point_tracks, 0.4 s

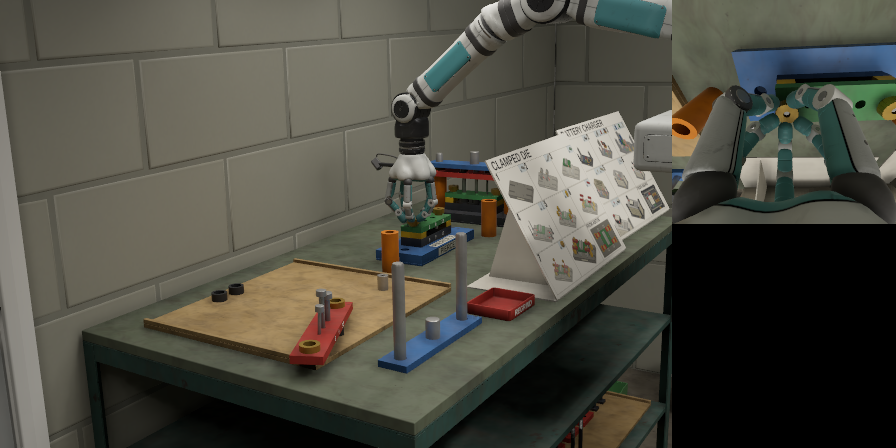R 178 -16 1958, 4 97 23, 100 -4 -2, 23, tips 0 -22 145, 21 -11 145, 10 19 145, -7 13 142, -12 -5 141. Base. Camera 544, -4 -97 -23
0: (411.4, 164.5, 1.931)
1: (403.1, 216.3, 1.959)
2: (421.8, 215.6, 1.958)
3: (0.000, -0.022, 0.145)
4: (0.021, -0.011, 0.145)
5: (0.010, 0.019, 0.145)
6: (-0.007, 0.013, 0.142)
7: (-0.012, -0.005, 0.141)
base: (0.000, 0.000, 0.000)

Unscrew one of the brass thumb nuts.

0: (410.7, 165.5, 1.930)
1: (405.9, 216.4, 1.965)
2: (416.9, 217.3, 1.952)
3: (0.000, -0.023, 0.145)
5: (0.008, 0.013, 0.142)
6: (-0.004, 0.009, 0.139)
7: (-0.009, -0.005, 0.139)
base: (0.000, 0.000, -0.001)
